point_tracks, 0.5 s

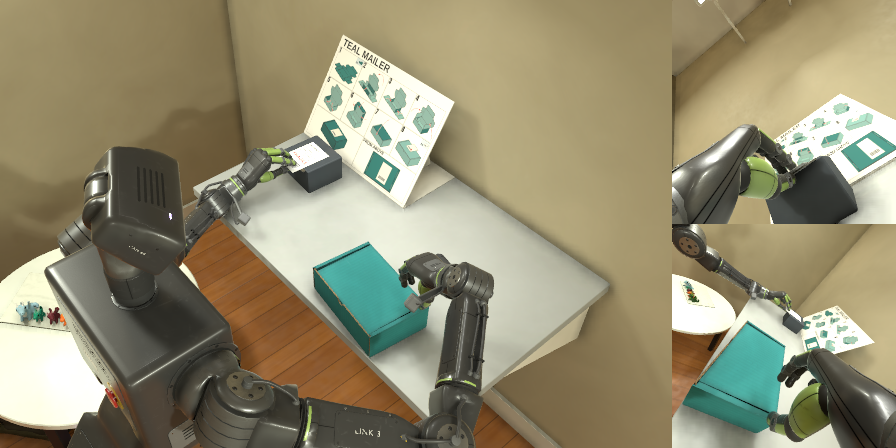R 162 140 1432, -8 56 82, -43 -77 48, 42, tips 15 19 124, 23 75 125, 6 75 125, -10 40 66, -21 39 59. L -122 -157 1826, 78 -16 60, -25 80 54, 0, tips 15 -38 125, 24 -52 126, 7 -52 127, -10 -40 66, -22 -39 59. Base. Camera 2047, -1 -71 -70
0: (424.9, 261.3, 1.333)
1: (421.5, 304.0, 1.418)
2: (407.0, 279.5, 1.447)
3: (0.015, 0.019, 0.124)
4: (0.023, 0.075, 0.125)
5: (0.006, 0.075, 0.125)
6: (-0.010, 0.040, 0.066)
7: (-0.021, 0.039, 0.059)
10: (248.7, 168.1, 1.754)
11: (287.3, 166.0, 1.832)
12: (288.9, 159.4, 1.821)
13: (0.015, -0.038, 0.125)
14: (0.024, -0.052, 0.126)
15: (0.007, -0.052, 0.127)
16: (-0.010, -0.040, 0.066)
17: (-0.022, -0.039, 0.059)
base: (0.000, 0.000, 0.000)

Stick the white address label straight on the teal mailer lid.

0: (425.0, 261.2, 1.334)
1: (421.5, 303.9, 1.418)
2: (407.1, 279.4, 1.448)
3: (0.015, 0.018, 0.124)
4: (0.023, 0.076, 0.125)
7: (-0.022, 0.039, 0.059)
10: (248.9, 168.3, 1.755)
11: (287.5, 166.2, 1.832)
12: (289.2, 159.6, 1.822)
13: (0.016, -0.050, 0.120)
14: (0.022, -0.044, 0.123)
15: (0.006, -0.047, 0.122)
16: (-0.010, -0.040, 0.061)
17: (-0.021, -0.039, 0.056)
